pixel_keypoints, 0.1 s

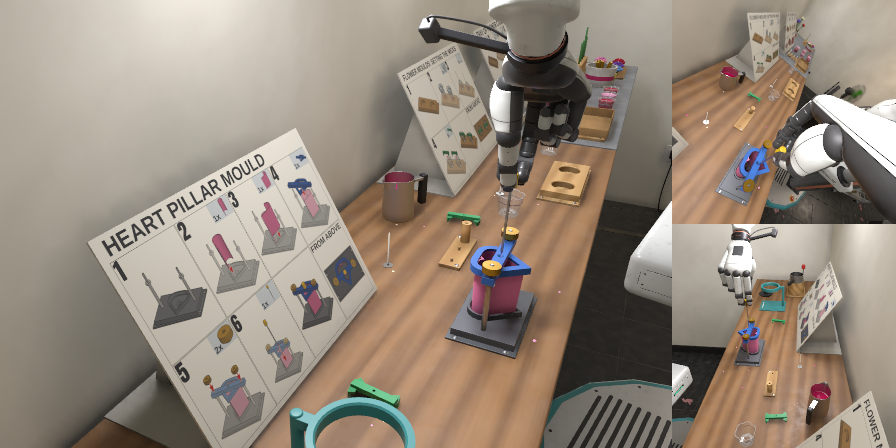R 243 -71 818, 1 88 47, 45 -42 79, 5, tips 21 52 177, 34 76 178, 9 80 178, -14 61 79, -31 60 72. Base. Camera 560, 0 -89 -46

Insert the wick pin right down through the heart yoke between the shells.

R681299508668430510671422505t499507498i499497499m500494497r500500500l501500500 B500500500
